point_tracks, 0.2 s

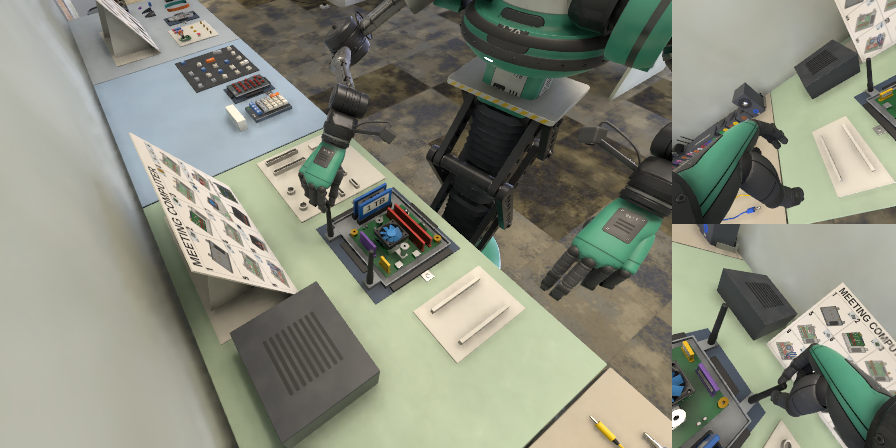R -20 -44 768, 0 64 77, -56 64 -52, 3, tips 18 33 125, 16 59 126, 6 45 70, -10 41 62, -21 40 56. L 361 75 543, 4 61 79, 73 -56 39, 68, tips 15 -5 125, 23 -88 126, 6 -89 126, -10 -40 66, -21 -39 59. Base. Camera 703, -5 -61 -79
0: (324.4, 161.8, 0.675)
1: (328.9, 200.3, 0.774)
2: (322.8, 206.7, 0.762)
3: (0.018, 0.033, 0.125)
4: (0.016, 0.059, 0.126)
5: (0.006, 0.045, 0.070)
6: (-0.010, 0.041, 0.062)
7: (-0.021, 0.040, 0.056)
10: (609.0, 223.8, 0.448)
11: (577.2, 253.7, 0.560)
12: (550.6, 288.0, 0.525)
13: (0.015, -0.005, 0.125)
14: (0.023, -0.088, 0.126)
15: (0.006, -0.089, 0.126)
16: (-0.010, -0.040, 0.066)
17: (-0.021, -0.039, 0.059)
base: (0.000, 0.000, 0.000)

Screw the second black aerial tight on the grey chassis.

0: (324.5, 161.9, 0.675)
1: (329.3, 200.1, 0.774)
2: (322.6, 207.1, 0.761)
3: (0.012, 0.032, 0.125)
4: (0.021, 0.060, 0.126)
5: (0.006, 0.045, 0.069)
10: (609.2, 224.1, 0.448)
11: (577.3, 253.9, 0.560)
12: (550.8, 288.2, 0.525)
